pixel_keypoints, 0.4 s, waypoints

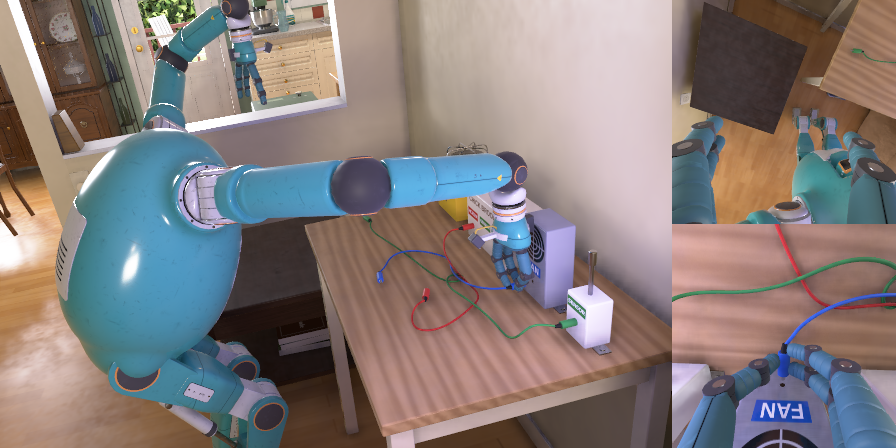R 351 113 1106, 20 88 43, -28 -36 89, 6, tips 0 -12 145, 12 11 146, -12 11 146. L -229 -354 1556, 13 90 42, 49 31 -82, 126, tips 0 75 145, 12 -74 147, -12 -74 147. Base. Camera 665, -13 -90 -42

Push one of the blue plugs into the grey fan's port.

R678502501684586503679579498t500518491i500486494m500487494 L408241500 B500500500
